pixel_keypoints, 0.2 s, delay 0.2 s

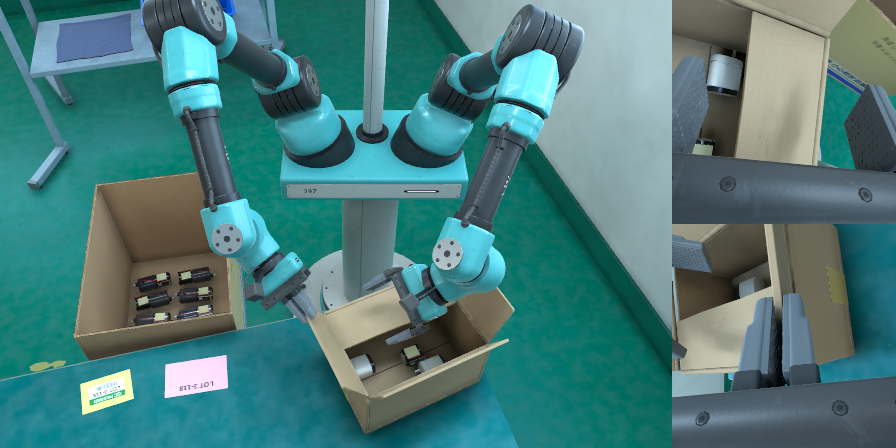R -52 161 1065, 63 78 4, -77 62 15, 4. L 88 159 1070, -77 47 43, -38 -88 28, 94. Camera 1119, -2 -66 -75

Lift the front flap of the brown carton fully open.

R428554501474627502466636501 L594602544528588537549671560
